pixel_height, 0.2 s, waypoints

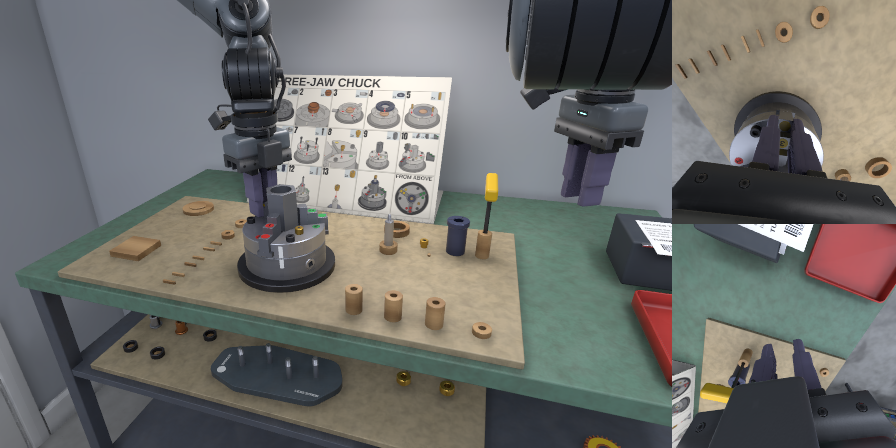R 329 222 553, 0 100 0, 20 0 -98, 24. L -127 280 664, 0 100 0, 75 0 66, 16. Base. Camera 382, -1 43 90, 100 2 0

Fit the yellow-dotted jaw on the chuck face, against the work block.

R582191161500499500500 L263205102500499499508 B500500500
